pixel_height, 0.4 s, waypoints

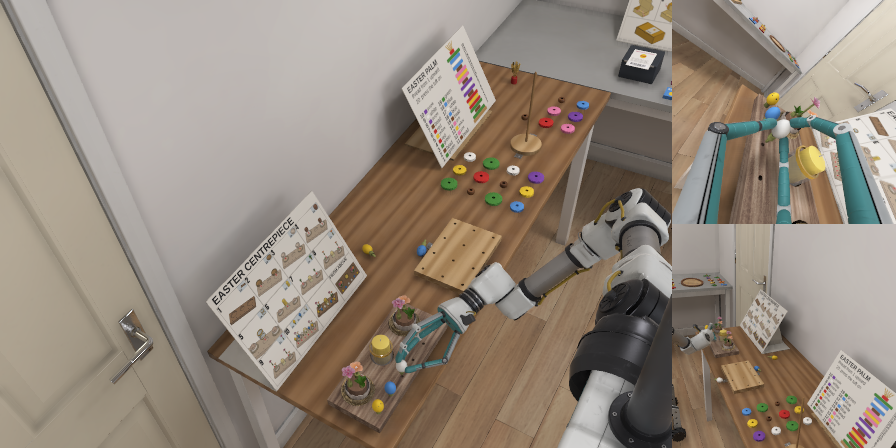R 27 1307 835, -79 28 -54, -61 -25 75, 23, tips 0 -19 199, 15 7 199, -16 9 199. Base. Camera 1388, -7 70 71, 100 10 0

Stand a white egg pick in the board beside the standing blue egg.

R403362074496500502485t500508497i493495497m507491497 B500500500
